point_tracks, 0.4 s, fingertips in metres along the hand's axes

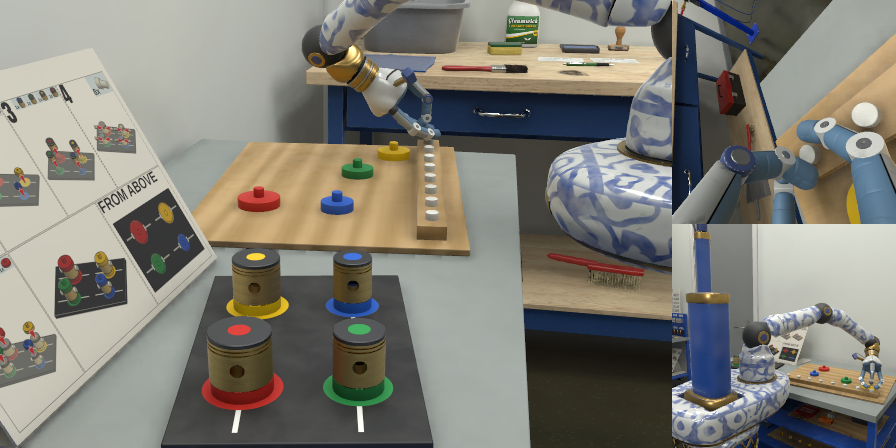R 179 -182 1488, 81 51 31, -57 80 19, 24, tips 0 19 118, 18 10 147, -18 10 147. Base. Camera 399, 0 -94 -34
0: (381.2, 87.4, 1.451)
1: (440.0, 113.9, 1.484)
2: (425.5, 133.8, 1.493)
3 thumb: (0.000, 0.019, 0.118)
4 index: (0.018, 0.010, 0.147)
5 middle: (-0.018, 0.010, 0.147)
base: (0.000, 0.000, 0.000)

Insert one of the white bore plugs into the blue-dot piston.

0: (379.4, 87.6, 1.452)
1: (438.9, 113.2, 1.485)
2: (423.0, 134.9, 1.494)
3 thumb: (0.000, 0.026, 0.108)
